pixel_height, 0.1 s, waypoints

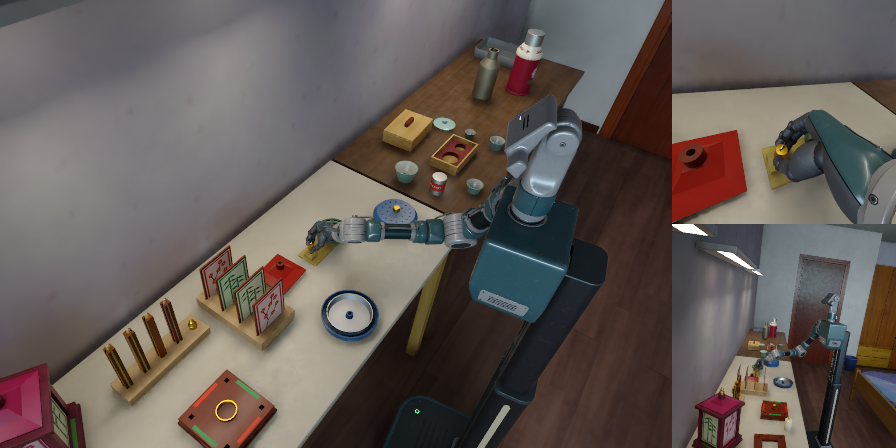R -28 1210 1106, -45 89 -9, -29 -5 96, 13, tips 15 34 124, 24 61 125, 7 62 125, -10 40 61, -21 39 55. Base. Camera 1270, 3 71 71, 100 -4 0

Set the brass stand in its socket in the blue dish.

R317247092500486500489t502516495i499491497m500493497r500500498l500500500 B500500500
